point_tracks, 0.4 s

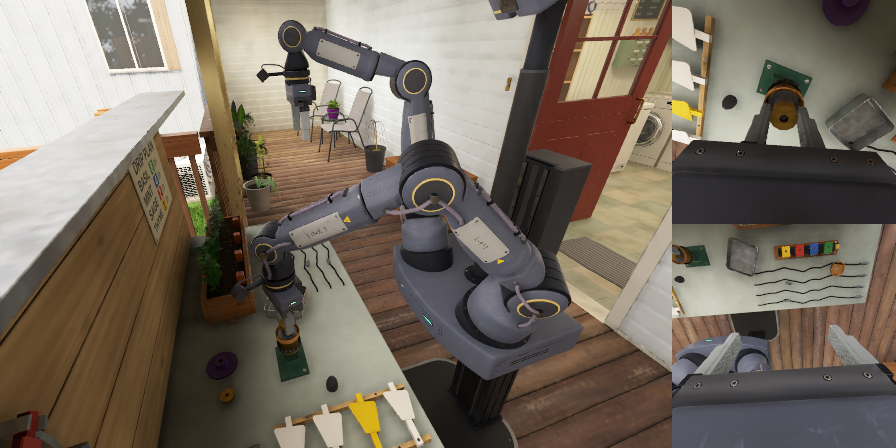R -97 -262 869, 3 87 50, -31 -47 83, 110. L -116 228 717, 2 86 50, -56 -41 73, 32. Base. Camera 690, -3 -87 -50
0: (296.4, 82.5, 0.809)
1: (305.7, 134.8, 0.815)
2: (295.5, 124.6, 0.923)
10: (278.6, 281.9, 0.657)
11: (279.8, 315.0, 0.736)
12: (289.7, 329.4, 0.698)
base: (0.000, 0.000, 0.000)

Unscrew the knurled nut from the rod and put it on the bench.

0: (296.5, 82.5, 0.809)
1: (305.7, 134.8, 0.815)
2: (295.6, 124.6, 0.923)
10: (279.6, 281.0, 0.657)
11: (276.6, 320.6, 0.719)
12: (294.5, 322.0, 0.715)
